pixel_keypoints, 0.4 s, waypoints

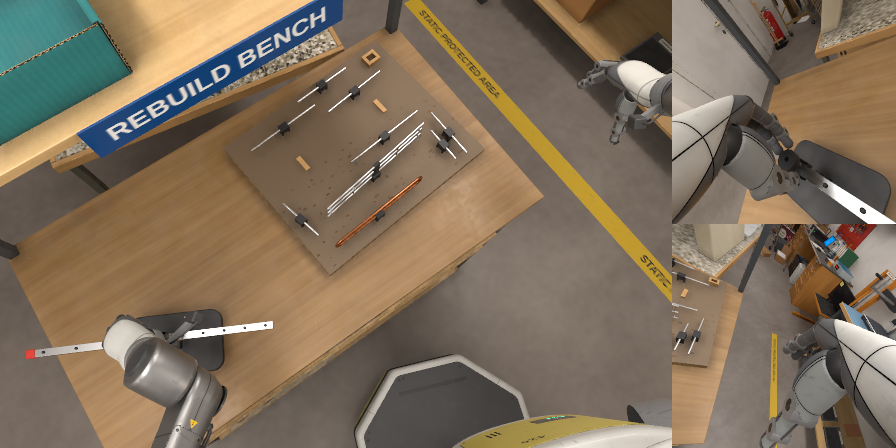R 492 -213 932, 0 30 95, -22 -93 30, 104, tips 9 -10 133, 25 112 135, 7 113 135, -11 113 131. L -339 209 915, 0 30 95, 90 41 -13, 32, tips 15 -27 134, 25 -75 136, 7 -75 135, -11 -44 72. Base. Camera 1098, 0 -30 -95

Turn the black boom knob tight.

R797272500 L290657502328661508304676494t500501500i500499500r500500500 B500500500
